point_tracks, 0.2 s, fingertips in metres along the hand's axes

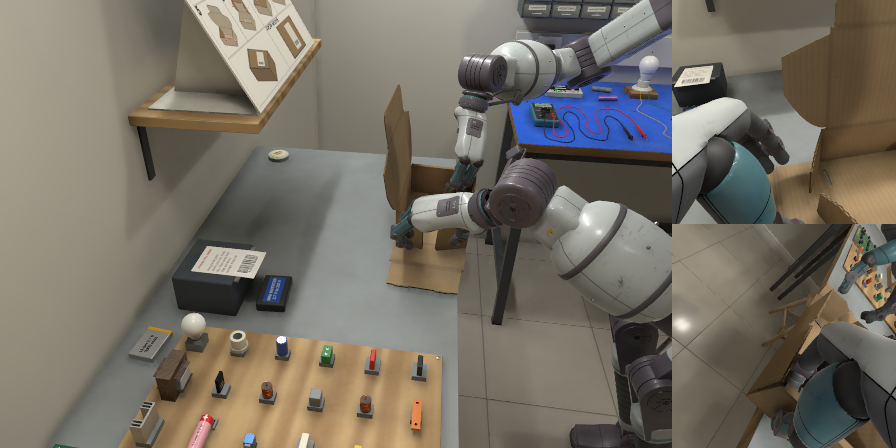R 282 -97 1291, -19 69 70, -17 68 -71, 4, tips 22 48 151, 29 73 154, 6 72 153. L 183 26 1051, 6 46 88, 99 10 -11, 66, tips 21 -15 153, 30 -101 155, 5 -101 154. Base. Camera 1467, -1 -84 -55
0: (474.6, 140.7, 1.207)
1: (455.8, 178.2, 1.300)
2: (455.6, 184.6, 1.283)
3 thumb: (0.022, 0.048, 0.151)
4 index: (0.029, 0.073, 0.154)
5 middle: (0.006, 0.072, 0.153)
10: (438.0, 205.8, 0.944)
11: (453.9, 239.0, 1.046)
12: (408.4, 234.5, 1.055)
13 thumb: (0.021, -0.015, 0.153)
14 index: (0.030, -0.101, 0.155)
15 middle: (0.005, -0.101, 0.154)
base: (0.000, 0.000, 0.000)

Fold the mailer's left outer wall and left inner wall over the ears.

0: (474.5, 141.0, 1.208)
1: (455.7, 179.0, 1.299)
2: (455.6, 184.3, 1.285)
3 thumb: (0.027, 0.071, 0.142)
4 index: (0.029, 0.055, 0.146)
5 middle: (0.006, 0.065, 0.150)
10: (433.8, 208.3, 0.973)
11: (449.8, 240.8, 1.074)
12: (406.5, 236.4, 1.084)
13 thumb: (0.021, -0.016, 0.153)
14 index: (0.030, -0.100, 0.155)
15 middle: (0.006, -0.101, 0.154)
